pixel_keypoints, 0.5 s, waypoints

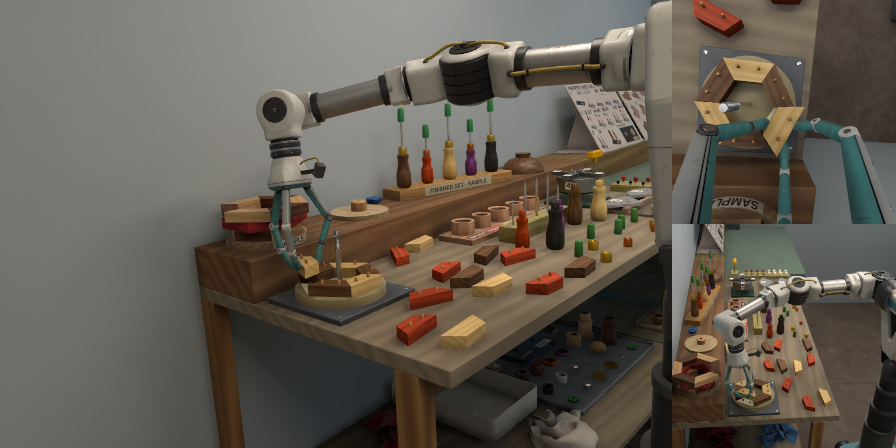R -69 74 1150, 13 99 6, -94 14 -31, 36, tips 0 -31 199, 19 11 199, -17 11 199. Base. Camera 403, -7 -97 -22

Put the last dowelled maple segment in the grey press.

R458466508475555504455559511t500509499i501494499m500493499 B500500500
